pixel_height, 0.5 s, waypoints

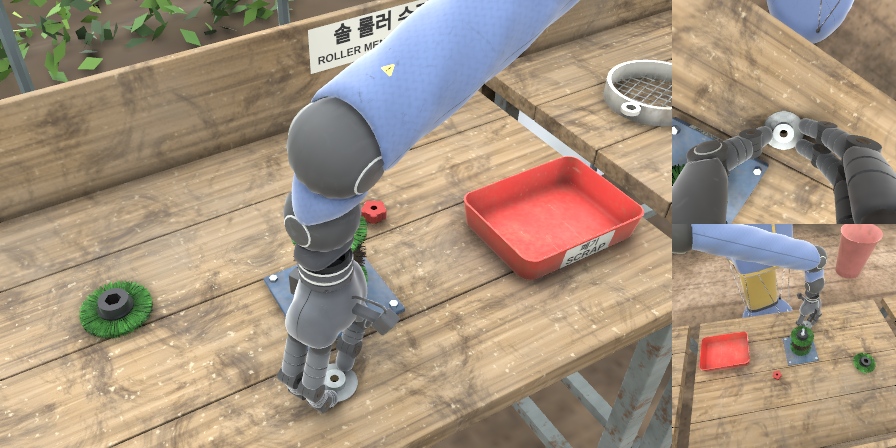R -31 722 530, 0 100 0, -58 0 -81, 31, tips 0 -26 177, 15 28 178, -15 27 179. Base. Camera 746, -3 67 74, 100 4 0

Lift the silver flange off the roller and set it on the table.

R332371024500499501521t500487499i500508500m500509499 B501500500
